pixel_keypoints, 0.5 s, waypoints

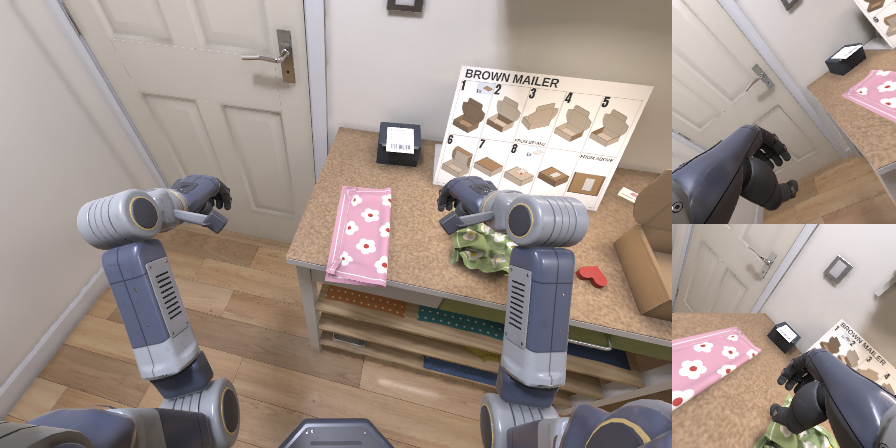R 226 -17 626, -4 42 91, -14 -90 41, 28, tips 15 26 124, 21 68 126, 4 68 125, -12 68 121, -28 71 109. L -233 -20 625, 4 42 91, -14 90 -41, 28, tips 15 -25 124, 21 -68 125, 4 -69 125, -12 -69 122, -27 -71 109. Base. Head 0 51. Camera 1414, 0 -63 -78

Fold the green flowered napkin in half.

R638440499615500501609473497t500500500i500500500l500500500 L359436497381502495389466500t500500500i500500500m500500500r500500500l500500500 B479408505 E500499
